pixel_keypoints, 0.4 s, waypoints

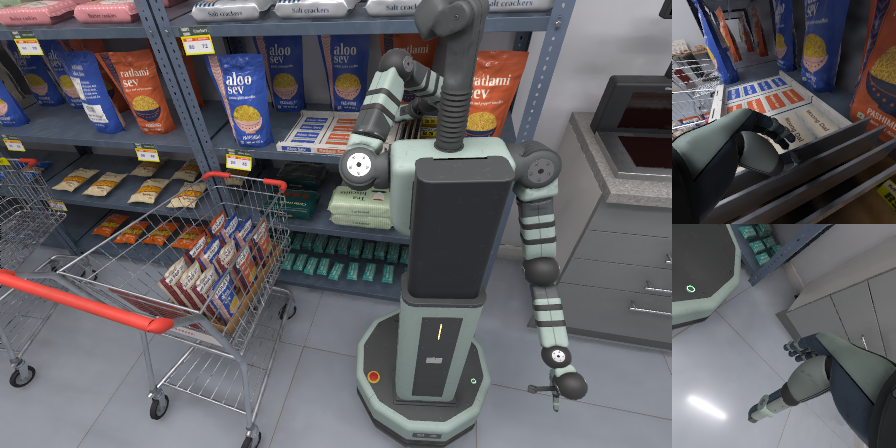R 654 505 1084, 19 85 49, 38 -53 76, 81, tips 13 -10 103, 18 89 104, 3 90 105, -11 90 102. L 254 -398 1374, 23 13 97, 96 10 -24, 13, tips 13 -27 104, 20 -52 105, 5 -52 105, -8 -34 56. Base. Camera 1631, -8 -74 -67

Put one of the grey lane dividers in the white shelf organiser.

R720711500717773500715728500 L564326506571346504559346506t500500500i500500500m500499500r500500500 B500500500
